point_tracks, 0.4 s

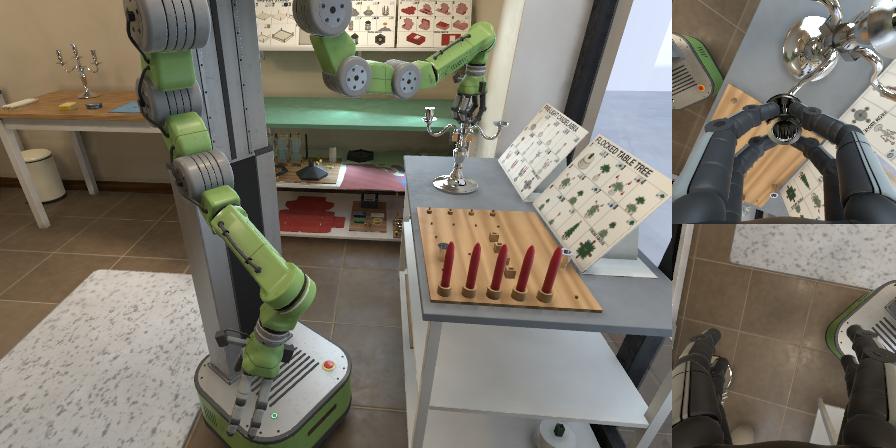R -175 330 774, -37 86 34, -14 -42 90, 126, tips 18 -74 147, 18 74 147, -18 74 147, -18 -74 147. L 437 -345 1348, 0 85 53, 90 -23 37, 9, tips 20 12 146, 18 -13 146, -18 -11 145, -18 12 146. Base. Camera 1379, -1 -87 -49
0: (263.4, 347.6, 0.734)
1: (241.7, 428.3, 0.709)
2: (246.1, 367.1, 0.840)
3: (0.018, -0.074, 0.147)
4: (0.018, 0.074, 0.147)
5: (-0.018, 0.074, 0.147)
6: (-0.018, -0.074, 0.147)
10: (472.2, 82.9, 1.284)
11: (469.2, 119.3, 1.354)
12: (462.4, 120.5, 1.343)
13: (0.020, 0.012, 0.146)
14: (0.018, -0.013, 0.146)
15: (-0.018, -0.011, 0.145)
16: (-0.018, 0.012, 0.146)
base: (0.000, 0.000, 0.000)

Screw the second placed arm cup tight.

0: (263.3, 347.6, 0.734)
1: (241.5, 428.3, 0.709)
2: (246.0, 367.1, 0.840)
10: (472.5, 82.6, 1.284)
11: (465.6, 117.5, 1.367)
12: (466.3, 121.9, 1.328)
13: (0.018, 0.021, 0.146)
14: (0.018, -0.021, 0.146)
15: (-0.018, -0.020, 0.146)
16: (-0.018, 0.021, 0.147)
